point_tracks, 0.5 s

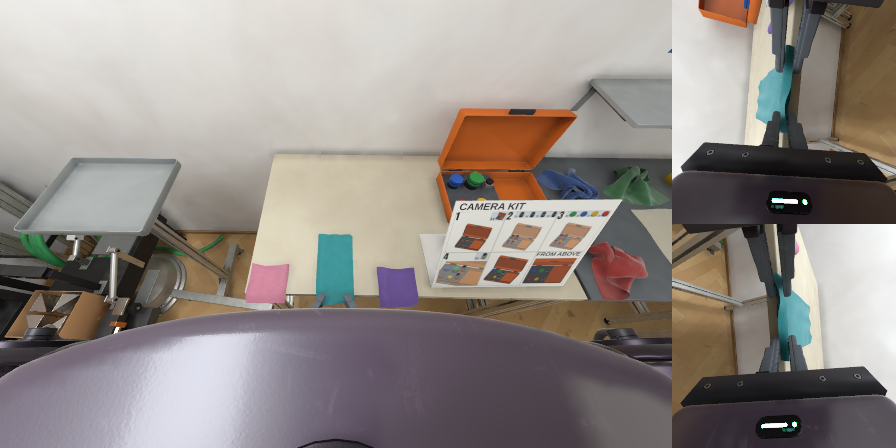R 36 235 694, -40 -58 71, 1 -78 -63, 13. L -45 235 695, 41 -57 71, 0 78 63, 11. Base. Head 0 60. Camera 727, 0 -50 -87
0: (366.2, 335.6, 0.609)
1: (346.6, 302.3, 0.705)
2: (347.0, 296.2, 0.684)
10: (299.9, 335.0, 0.610)
11: (320.5, 301.8, 0.705)
12: (320.1, 296.2, 0.685)
base: (0.000, 0.000, 0.000)
head: (0.001, 1.051)

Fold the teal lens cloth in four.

0: (366.9, 337.4, 0.599)
1: (346.8, 304.5, 0.699)
2: (347.3, 296.0, 0.670)
10: (299.5, 336.9, 0.601)
11: (320.6, 304.3, 0.700)
12: (319.9, 295.9, 0.671)
